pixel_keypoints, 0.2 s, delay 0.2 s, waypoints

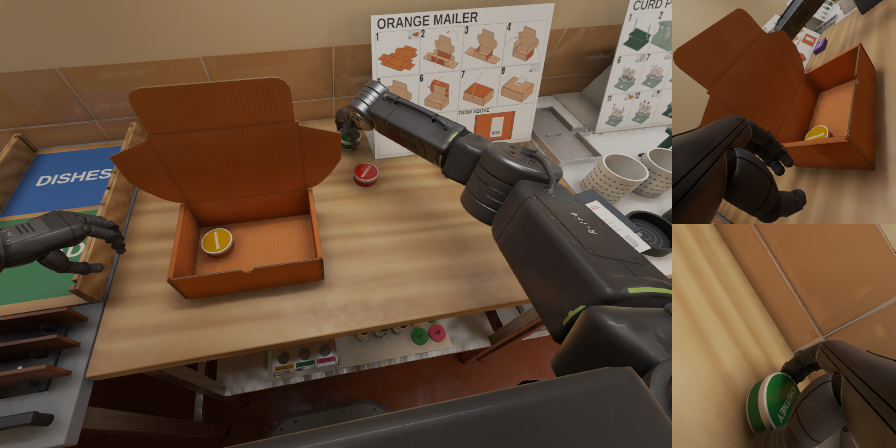R 32 -221 770, 11 43 90, -42 -80 43, 49, tips 12 7 104, 20 68 105, 5 70 105, -8 33 52, -18 34 47. L -340 49 445, 12 43 89, -60 75 -28, 24, tips 13 -22 104, 17 -58 105, 4 -58 105, -11 -58 102, -23 -60 92. Base. Head -10 54. Camera 519, 0 -59 -81

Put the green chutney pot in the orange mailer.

R508312494516379500506358492t501522497i499488498m500488497r500501496l500500497 L185494498257567497284529500t500500500l500500500 B501500500
